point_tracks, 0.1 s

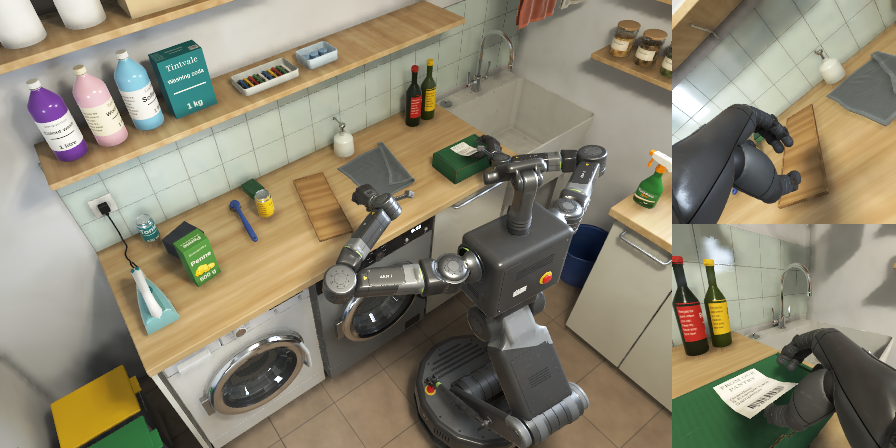R 590 -316 2046, -38 2 93, 45 -87 20, 50, tips 15 14 125, 24 79 125, 6 79 125, -10 40 66, -21 39 59. L 106 -74 1750, -12 37 92, 45 85 -29, 30, tips 15 -24 124, 24 -69 125, 6 -69 125, -10 -40 66, -21 -39 60. Base. Camera 1401, -8 -69 -72
0: (495.3, 142.8, 1.935)
1: (472.4, 154.6, 2.039)
2: (479.0, 140.6, 2.053)
3: (0.015, 0.014, 0.125)
4: (0.024, 0.079, 0.125)
5: (0.006, 0.079, 0.125)
6: (-0.010, 0.040, 0.066)
7: (-0.021, 0.039, 0.059)
10: (370.8, 187.6, 1.640)
11: (367.8, 208.2, 1.743)
12: (361.3, 196.5, 1.757)
13: (0.015, -0.024, 0.124)
14: (0.024, -0.069, 0.125)
15: (0.006, -0.069, 0.125)
16: (-0.010, -0.040, 0.066)
17: (-0.021, -0.039, 0.060)
base: (0.000, 0.000, 0.000)

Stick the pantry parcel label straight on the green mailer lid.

0: (498.3, 143.9, 1.924)
1: (475.7, 155.3, 2.029)
2: (481.4, 142.7, 2.042)
3: (0.015, 0.016, 0.125)
4: (0.024, 0.077, 0.125)
5: (0.006, 0.077, 0.125)
6: (-0.011, 0.040, 0.066)
7: (-0.021, 0.038, 0.059)
10: (370.9, 187.6, 1.640)
11: (367.8, 208.2, 1.743)
12: (361.3, 196.5, 1.757)
13: (0.015, -0.025, 0.124)
